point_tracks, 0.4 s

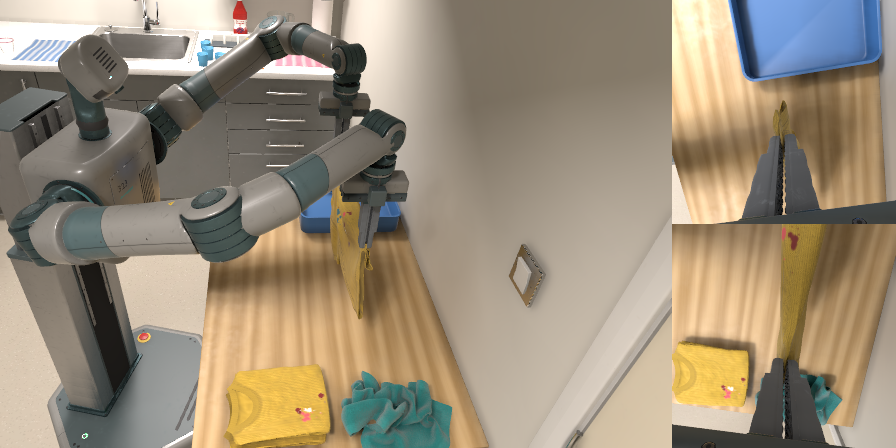R 63 36 1065, -9 79 61, 99 -1 16, 3. L 8 -199 1364, -9 79 61, 99 0 15, 4. Base. Camera 1798, 8 -79 -61
0: (371.4, 193.8, 0.992)
1: (358.9, 239.7, 1.063)
2: (369.5, 239.5, 1.066)
10: (342.4, 110.9, 1.292)
11: (342.3, 151.2, 1.366)
12: (333.7, 151.0, 1.363)
base: (0.000, 0.000, 0.000)

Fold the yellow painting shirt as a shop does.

0: (380.5, 189.7, 0.989)
1: (368.3, 236.2, 1.060)
2: (377.3, 236.0, 1.063)
10: (349.3, 107.5, 1.288)
11: (348.7, 148.0, 1.363)
12: (340.6, 147.9, 1.360)
